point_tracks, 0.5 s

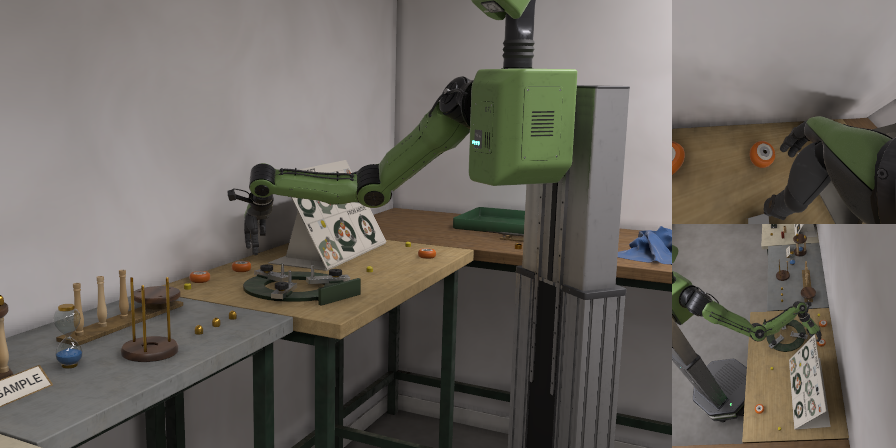R -226 62 2168, 0 98 18, -23 -18 96, 68, tips 15 5 125, 24 88 126, 7 88 125, -10 40 66. Base. Camera 537, 1 -98 -18
0: (251.5, 202.2, 2.147)
1: (254.4, 249.0, 2.126)
2: (250.3, 242.4, 2.211)
3: (0.015, 0.005, 0.125)
4: (0.024, 0.088, 0.126)
5: (0.007, 0.088, 0.125)
6: (-0.010, 0.040, 0.066)
base: (0.000, 0.000, 0.000)

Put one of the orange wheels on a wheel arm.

0: (244.7, 199.6, 2.189)
1: (247.8, 245.6, 2.169)
2: (242.9, 239.1, 2.253)
base: (0.000, 0.000, -0.001)
